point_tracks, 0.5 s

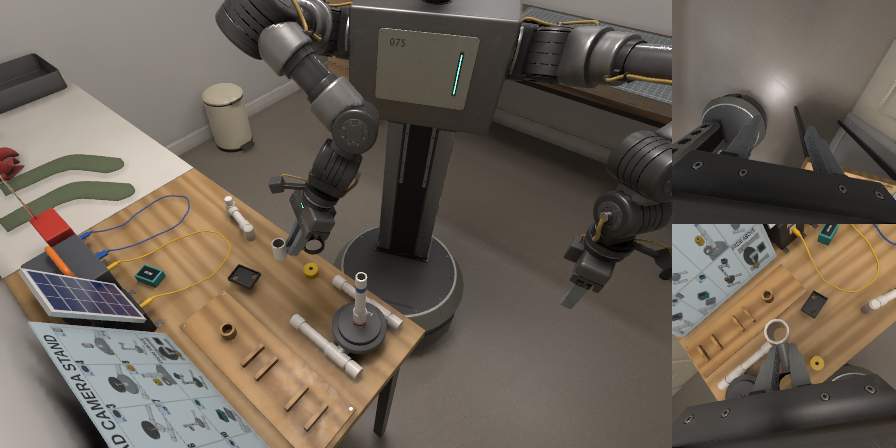R -88 45 814, -43 72 54, -34 -68 64, 14. L 450 123 749, 3 68 73, -59 60 -54, 60. Base. Camera 1587, -2 -68 -73
0: (315.5, 200.9, 0.749)
1: (294.5, 250.9, 0.803)
2: (290.0, 238.9, 0.825)
10: (602.5, 247.6, 0.661)
11: (567.0, 302.7, 0.727)
12: (578.1, 273.4, 0.771)
base: (0.000, 0.000, 0.000)

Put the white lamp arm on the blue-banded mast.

0: (367.2, 194.1, 0.689)
1: (346.0, 251.8, 0.738)
2: (339.2, 245.4, 0.748)
10: (602.3, 247.5, 0.661)
11: (566.7, 302.7, 0.727)
12: (577.9, 273.4, 0.771)
